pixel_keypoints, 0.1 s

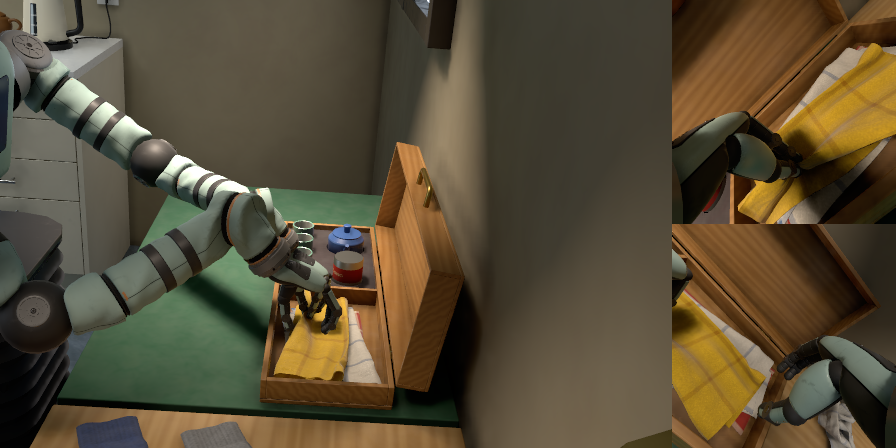R -43 150 1128, -1 92 40, 100 1 1, 40, tips 13 13 105, 18 66 105, 4 66 105. L -44 153 1307, -3 94 33, -100 -3 -2, 0, tips 12 -31 106, 21 -38 104, 4 -41 106. Base. Camera 1483, 8 -91 -40

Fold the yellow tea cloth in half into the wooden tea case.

R470540500452647500490647500t500500500i500500500m499499500 L474530499468626500480626500t502481493i495508496m500506497 B500500500
